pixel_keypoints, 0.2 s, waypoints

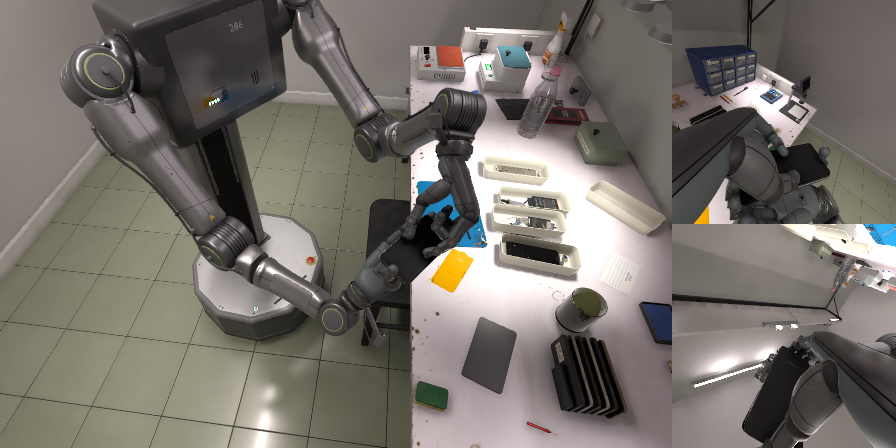R 156 42 692, 25 -54 -80, 72 -45 53, 114, tips 19 -24 140, 25 139 140, 5 137 142, -16 137 138, -33 127 119. L 157 31 689, -60 74 30, -65 -67 35, 15, tips 22 -33 147, 19 -80 148, 8 -52 84, -12 -49 75, -25 -47 68. Camera 1658, -1 -64 -77

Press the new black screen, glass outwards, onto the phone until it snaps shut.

R558574497560559497603507497t500533508i499474508m500486503r501494502 L628452504574513506591537504t496505501i499496501m500500501r500500502l501500501
